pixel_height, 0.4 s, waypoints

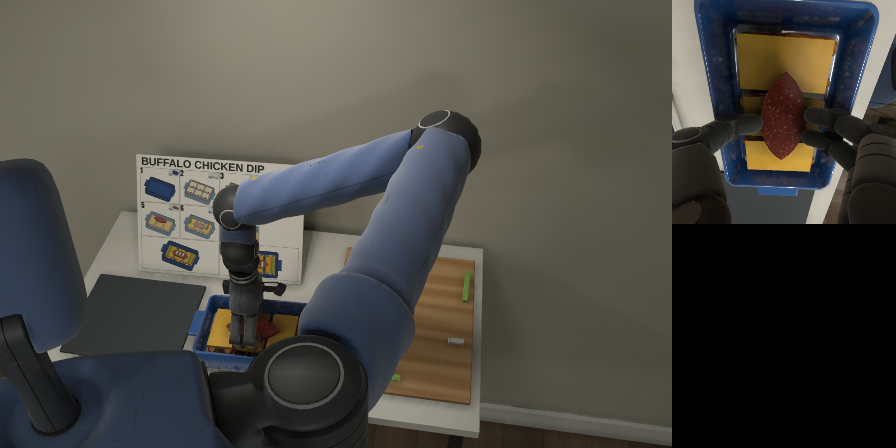R -210 1273 970, 0 100 0, -14 0 -99, 48, tips 0 -38 161, 15 33 161, -15 33 161. Camera 1332, -1 70 72, 100 2 0

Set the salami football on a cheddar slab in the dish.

R252326066500500500506t500496505i500504503m500504503
